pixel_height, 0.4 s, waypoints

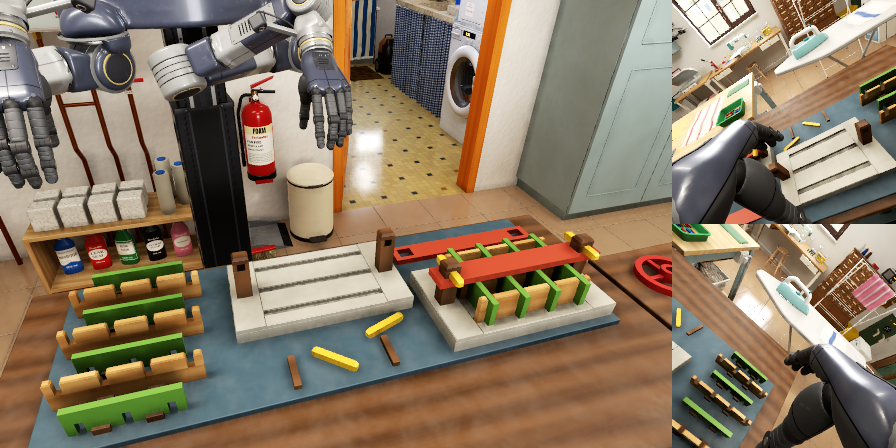R -370 246 530, 0 100 0, 41 0 -91, 96, tips 15 -12 123, 21 106 124, 4 106 125, -13 107 122, -28 104 102. L -39 307 768, -9 99 -12, -36 8 93, 96, tips 15 12 123, 21 -106 124, 4 -106 125, -13 -107 122, -28 -104 102. Base. Camera 596, 0 55 83, 100 -1 0

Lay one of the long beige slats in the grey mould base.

R048155350 L313131289 B544596447
